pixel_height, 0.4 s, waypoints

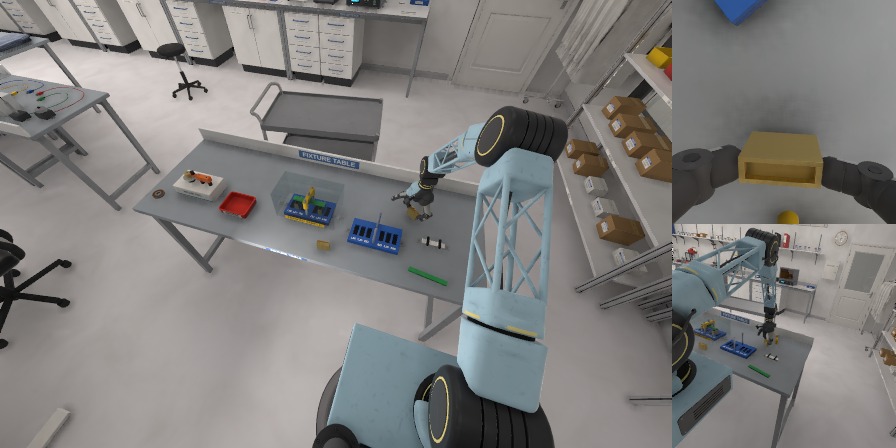R 367 915 741, -2 100 2, -54 -3 84, 49, tips 0 -40 167, 30 112 167, 0 33 161, -30 112 167. Base. Camera 963, 0 81 59, 100 0 0

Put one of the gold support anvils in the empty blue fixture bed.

R410200140499515502485t500518492i500487508m500481492r500487508 B500500500
